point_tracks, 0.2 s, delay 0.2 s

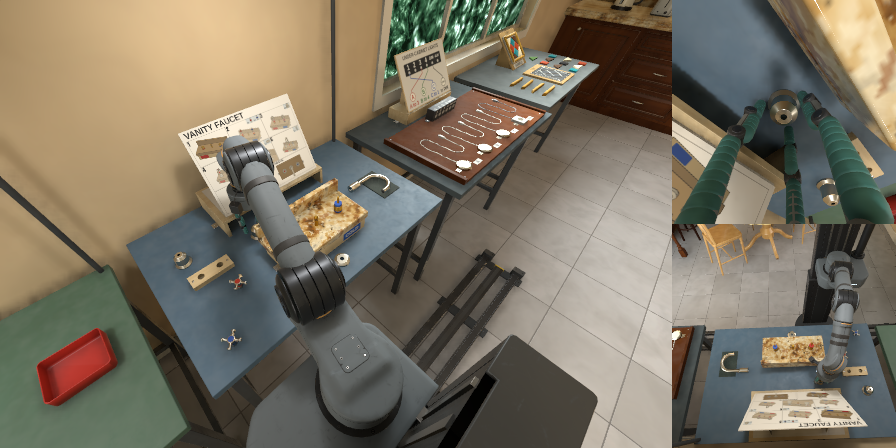R -289 16 1022, 0 67 74, 70 53 -48, 58. Base. Camera 806, 0 -67 -74
0: (247.5, 203.6, 0.933)
1: (249.3, 221.7, 1.041)
2: (261.5, 233.2, 1.004)
base: (0.000, 0.000, 0.000)

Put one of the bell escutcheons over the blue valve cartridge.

0: (248.0, 205.2, 0.938)
1: (249.7, 223.0, 1.046)
2: (261.9, 234.5, 1.009)
